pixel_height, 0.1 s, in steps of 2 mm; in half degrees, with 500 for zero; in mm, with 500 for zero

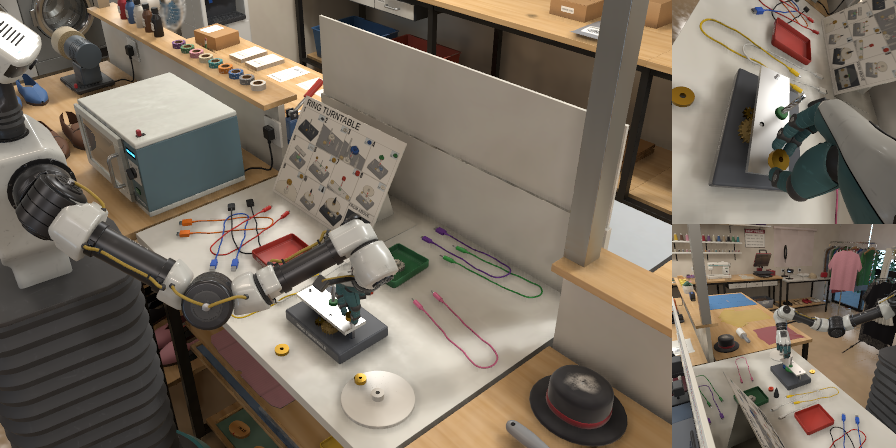R -14 997 1166, 0 100 0, -33 0 94, 18, tips 13 30 124, 24 63 125, 7 63 125, -10 43 56, -22 42 51. Camera 1955, -2 55 83, 100 5 0

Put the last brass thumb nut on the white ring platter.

R351312482500503500485t501513496i499494499m499492496r500499500l501499501
